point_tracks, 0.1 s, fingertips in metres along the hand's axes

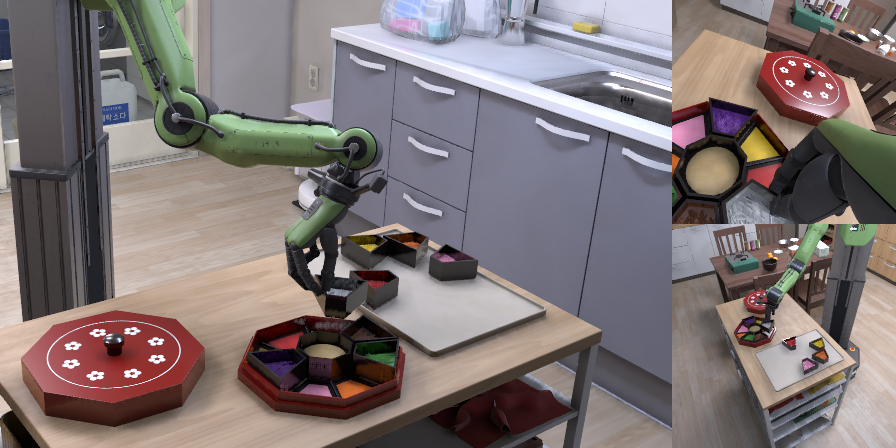R -25 96 1518, 17 94 31, -94 24 -23, 0, tips 15 40 125, 24 55 126, 7 54 126, -10 43 56. Base. Camera 788, 5 -92 -39
0: (305.7, 212.3, 1.481)
1: (325.2, 282.0, 1.520)
2: (313.3, 285.3, 1.516)
3 thumb: (0.015, 0.040, 0.125)
4 index: (0.024, 0.055, 0.126)
5 middle: (0.007, 0.054, 0.126)
6 ring: (-0.010, 0.043, 0.056)
base: (0.000, 0.000, 0.000)

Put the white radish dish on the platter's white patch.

0: (302.9, 216.4, 1.480)
1: (321.9, 286.4, 1.518)
2: (309.8, 289.5, 1.514)
3 thumb: (0.016, 0.050, 0.122)
4 index: (0.023, 0.050, 0.124)
5 middle: (0.006, 0.049, 0.124)
